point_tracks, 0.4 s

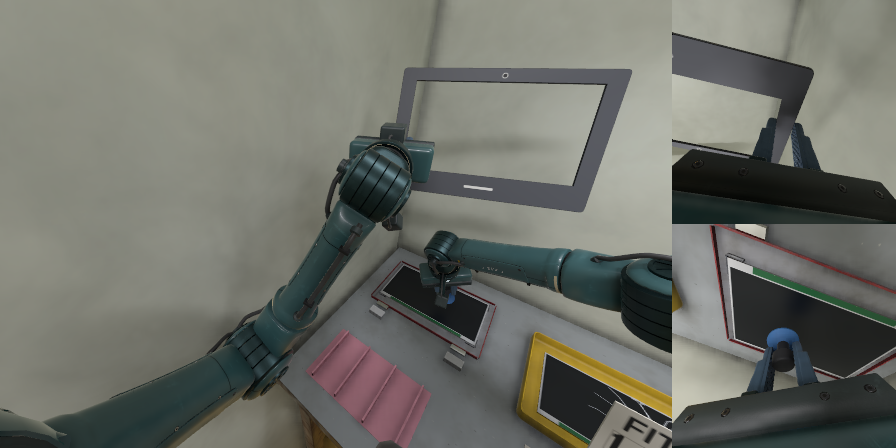R 298 181 669, 34 62 71, -94 15 32, 25. L 110 -141 430, 33 -48 81, -94 -18 28, 22. Base. Camera 591, 0 -84 -55
0: (443.2, 268.0, 0.584)
1: (453.5, 289.1, 0.662)
2: (435.8, 290.2, 0.676)
10: (386.6, 162.0, 0.333)
11: (385.7, 141.5, 0.436)
12: (410.3, 143.7, 0.424)
base: (0.000, 0.000, 0.000)

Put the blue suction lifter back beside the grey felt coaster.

0: (483.9, 271.7, 0.495)
1: (488.8, 300.9, 0.567)
2: (471.3, 298.1, 0.583)
10: (386.7, 162.2, 0.333)
11: (388.3, 141.9, 0.435)
12: (407.6, 143.6, 0.426)
